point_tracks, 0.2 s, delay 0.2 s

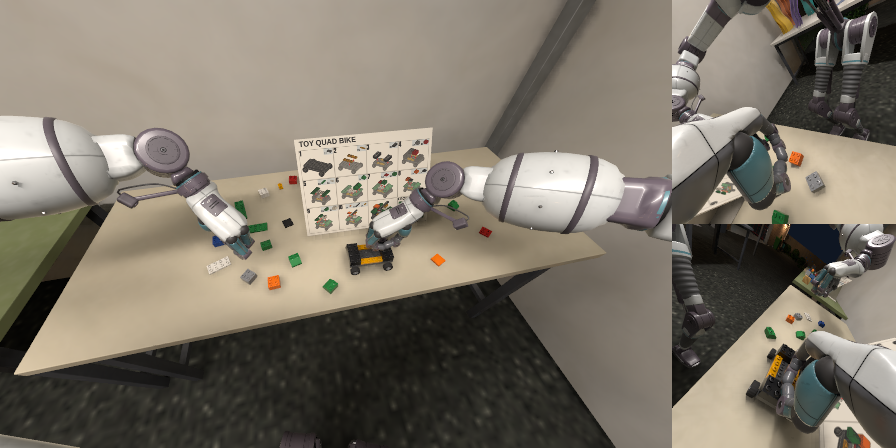R 138 69 661, -4 64 77, -99 10 -14, 0, tips 24 50 130, 28 66 132, 9 54 93. L -240 65 556, 0 62 78, -87 -38 31, 0, tips 23 -49 131, 30 -66 134, 9 -55 78. Base. Head 6 51. Camera 605, 0 -63 -77
0: (391.3, 220.2, 0.569)
1: (384.9, 246.2, 0.663)
2: (378.4, 246.9, 0.660)
3: (0.024, 0.050, 0.130)
4: (0.028, 0.066, 0.132)
5: (0.009, 0.054, 0.093)
10: (218.5, 217.9, 0.462)
11: (235.3, 247.3, 0.559)
12: (241.2, 250.7, 0.552)
13: (0.023, -0.049, 0.131)
14: (0.030, -0.066, 0.134)
15: (0.009, -0.055, 0.078)
base: (0.000, 0.000, 0.000)
head: (0.109, 0.885)

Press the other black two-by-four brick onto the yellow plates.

0: (391.7, 221.0, 0.571)
1: (385.3, 246.8, 0.664)
2: (378.8, 247.6, 0.662)
3: (0.026, 0.060, 0.126)
4: (0.030, 0.057, 0.129)
5: (0.009, 0.054, 0.086)
10: (219.1, 217.3, 0.463)
11: (235.6, 246.8, 0.560)
12: (241.7, 250.2, 0.554)
13: (0.025, -0.059, 0.127)
14: (0.030, -0.057, 0.129)
15: (0.009, -0.055, 0.082)
